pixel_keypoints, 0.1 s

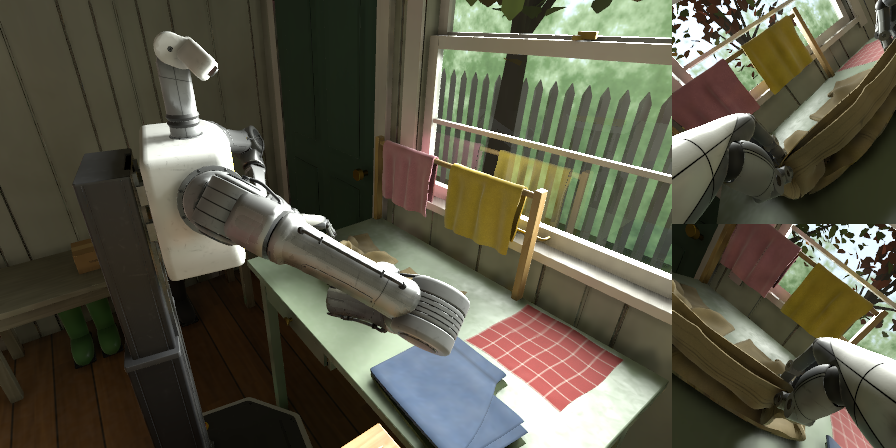R 141 196 1142, 26 74 62, 70 -59 40, 0, tips 19 53 131, 28 63 137, 6 59 135, -11 52 131. L -34 78 1377, 32 80 51, -91 40 -5, 0, tips 20 -55 129, 22 -68 137, 5 -60 134, -11 -57 132. Base. Camera 1598, -2 -89 -46

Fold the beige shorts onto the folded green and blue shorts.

R532582502539624505544617504t503530482i491471486m499488494 L469508504481550504487547504t502476485i499529488m500509496r500500500 B500500500
